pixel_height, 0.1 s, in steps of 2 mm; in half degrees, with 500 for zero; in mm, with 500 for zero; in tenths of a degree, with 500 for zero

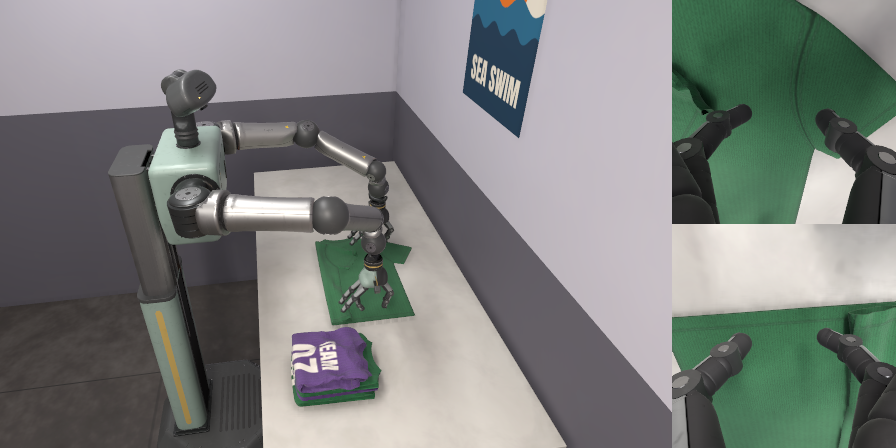R 108 1081 1190, 2 99 -11, -99 0 -15, 56, tips 0 -37 145, 23 102 129, 0 36 147, -23 102 129. L 144 1079 1564, 0 100 0, 99 0 15, 54, tips 0 37 145, 23 -103 129, 0 -35 147, -23 -102 129. Base. Camera 1939, -1 54 84, 100 1 0

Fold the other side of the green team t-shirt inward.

R375304428500500500501t500500500i500500500m500500500r500500500 L378239428500500500501t500500500i500500500m500500500r500499499 B500500500
